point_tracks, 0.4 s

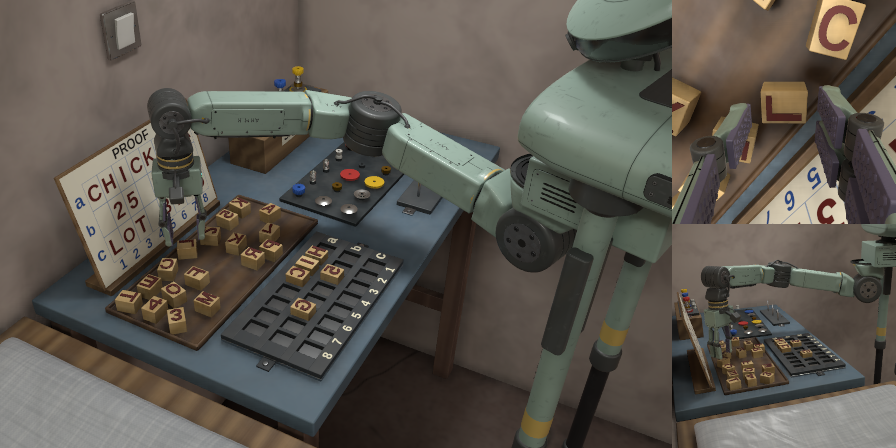R -287 13 1333, -2 81 58, -99 8 -14, 46. Base. Camera 852, 2 -82 -58
0: (176.7, 175.7, 1.263)
1: (201.6, 228.3, 1.338)
2: (166.0, 231.1, 1.329)
base: (0.000, 0.000, 0.000)

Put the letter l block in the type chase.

0: (177.9, 184.7, 1.274)
1: (202.4, 236.3, 1.349)
2: (167.1, 239.1, 1.339)
